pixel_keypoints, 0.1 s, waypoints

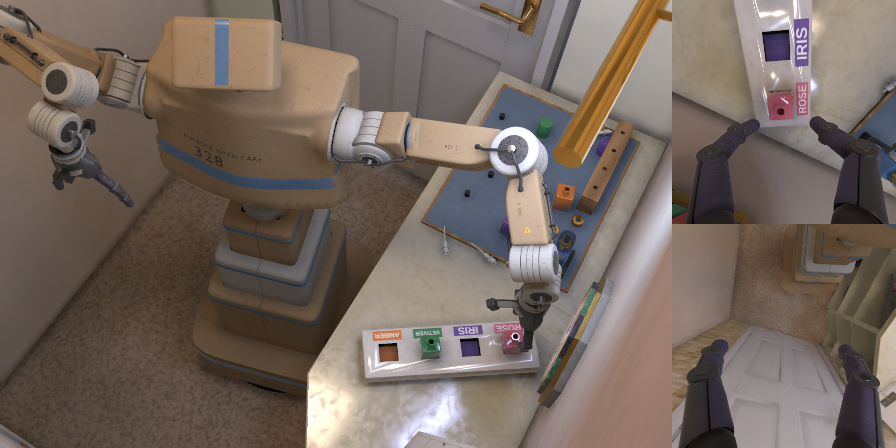R -477 -61 1589, 2 47 88, 96 23 -15, 126, tips 0 -74 146, 0 74 147. L 385 217 1694, 2 48 88, -3 -88 48, 59, tips 0 39 146, 0 -37 147. Base. Camera 2571, -2 -47 -88

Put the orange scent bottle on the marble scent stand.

R240403500225440500292465500i500500500 L695610496683616497685672495t500500500i500498500 B499500499
